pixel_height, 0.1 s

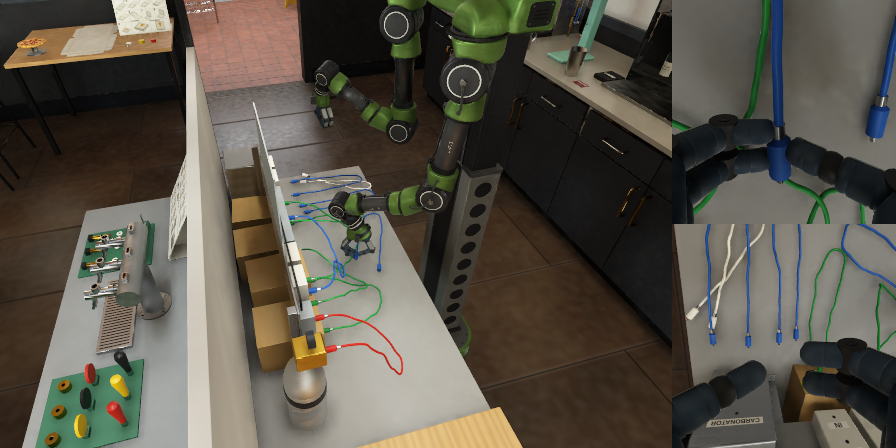R -66 879 1602, 5 98 -17, 44 -18 -88, 22, tips 0 -20 129, 12 19 130, -12 19 131. L 57 1176 1147, -5 100 -6, 97 3 -24, 7, tips 0 10 126, 12 -14 129, -12 -15 131. Base. Camera 1229, -1 66 75, 100 2 0

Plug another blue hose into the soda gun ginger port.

R323126350500500500501t500500500i500501500m500500500 L358243117506519518493t500486490i500512494m500516491
